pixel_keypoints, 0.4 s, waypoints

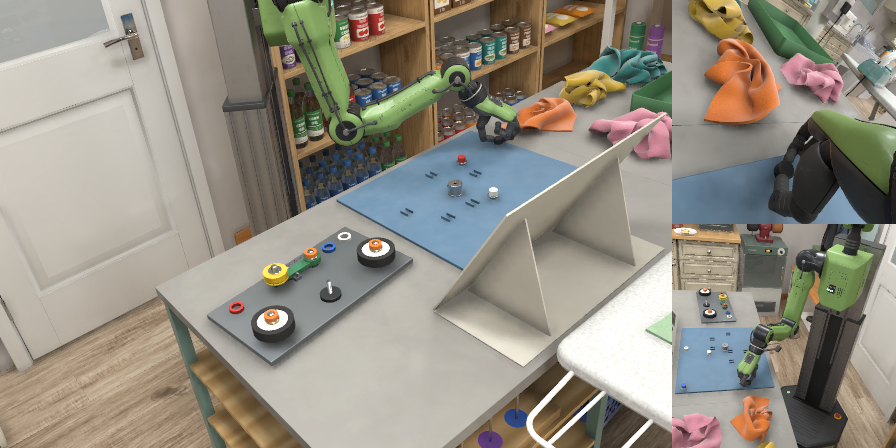R 407 -203 1608, 12 83 54, 99 -4 -15, 8, tips 18 30 107, 18 62 108, 7 45 63, -10 43 56. Base. Camera 760, -12 -83 -54

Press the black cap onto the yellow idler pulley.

R664277470658348471666347471t500505497i501493497m500500501r500500500 B500500500
